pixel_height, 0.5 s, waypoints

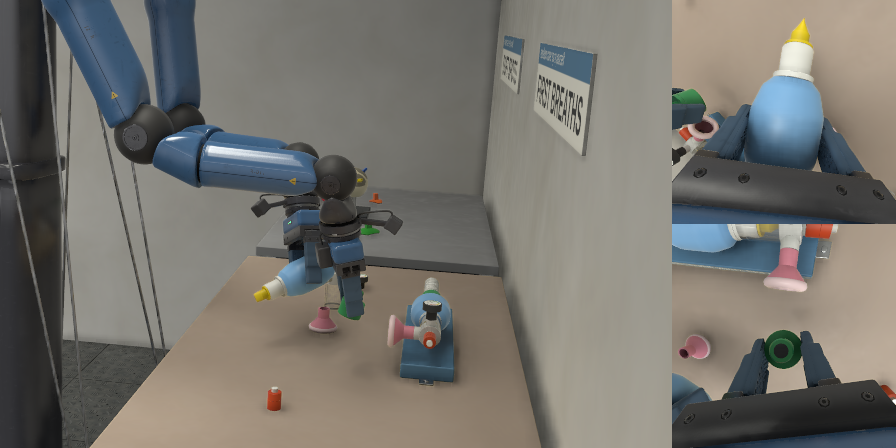R 55 472 1531, 19 97 13, 19 9 -98, 39. L -27 475 1669, 12 91 -39, -33 41 85, 74. Base. Camera 589, 1 21 98, 100 -6 0

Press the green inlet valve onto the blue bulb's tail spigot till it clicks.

R357256177507478526487 L310275119514522468485 B500500500
